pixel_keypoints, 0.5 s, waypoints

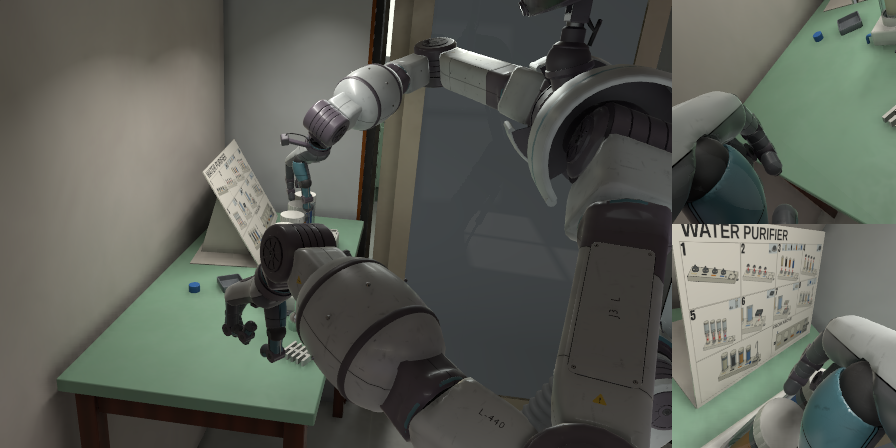R -101 -63 1468, -7 94 34, -37 -34 86, 43, tips 10 15 152, 23 102 155, 9 55 83. L -136 211 940, -6 94 34, 74 27 -62, 18, tips 24 -31 133, 25 -86 136, 9 -54 93. Base. Camera 663, 6 -94 -34

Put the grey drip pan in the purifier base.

R440379467442456463434443472t510490501i499509499m500500509 L419590500425693501412681498t500499500i500501499m500499499 B500500500
